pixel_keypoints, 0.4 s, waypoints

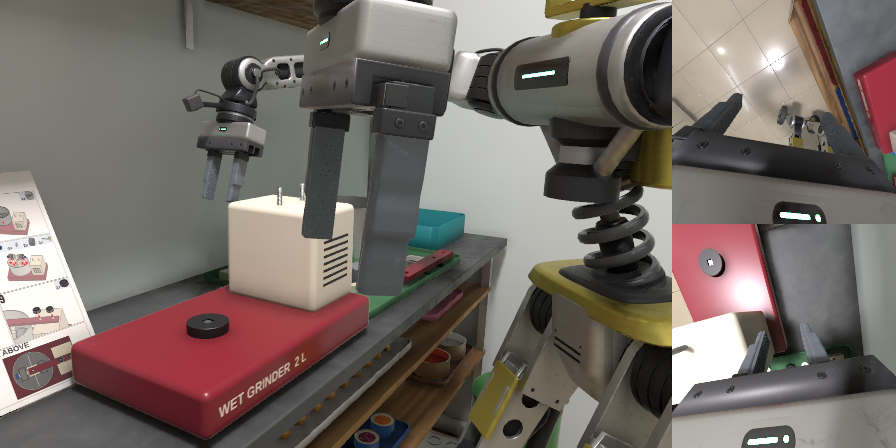R -197 -51 888, -18 98 -6, -85 -12 52, 44. L 5 9 300, -12 98 17, -27 -19 94, 110. Base. Camera 348, 3 -98 -20

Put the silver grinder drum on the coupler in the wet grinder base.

R398352503398457503371451503 L533201505 B500500412
